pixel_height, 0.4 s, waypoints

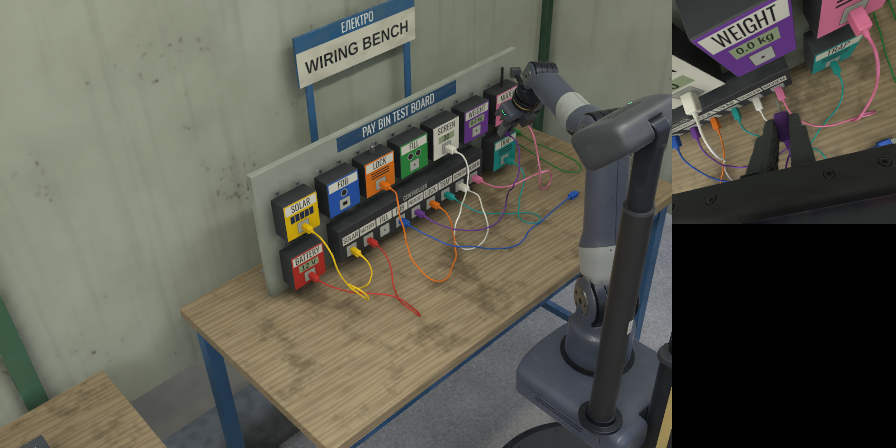R 364 995 1748, -26 86 43, 86 -1 52, 14. Base. Camera 1242, -5 58 81, 100 8 0

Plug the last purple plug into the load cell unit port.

R490133215500484500486 B500500500
